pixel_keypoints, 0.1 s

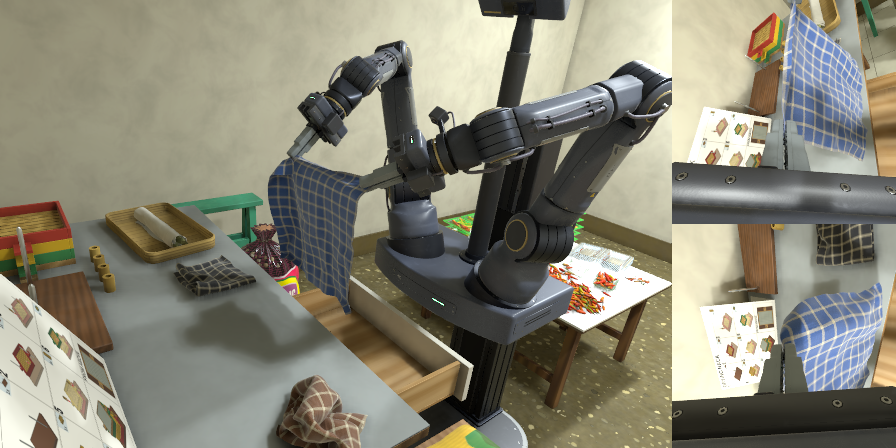R -87 -150 1001, -62 77 -14, 49 53 69, 2. L 56 -71 826, -86 30 41, 51 53 68, 2. Base. Camera 1390, 7 -92 -39

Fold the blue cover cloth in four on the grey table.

R483335485446394487450401483 L584406480522446478517438482 B500500500
